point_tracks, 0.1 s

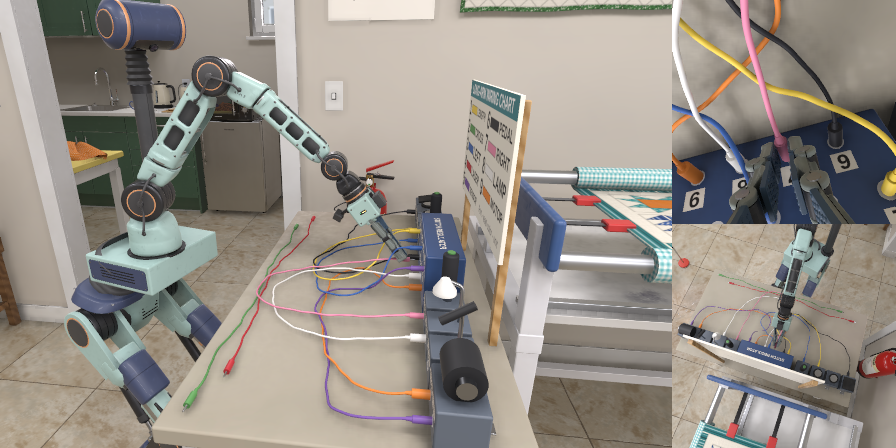R 164 73 1162, 60 78 20, 15 -35 93, 11. Base. Camera 548, 0 -94 -35
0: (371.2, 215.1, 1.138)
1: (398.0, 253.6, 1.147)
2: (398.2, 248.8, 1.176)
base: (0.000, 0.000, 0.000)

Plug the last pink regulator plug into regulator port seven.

0: (371.3, 220.9, 1.144)
1: (397.9, 258.3, 1.159)
2: (398.1, 255.1, 1.177)
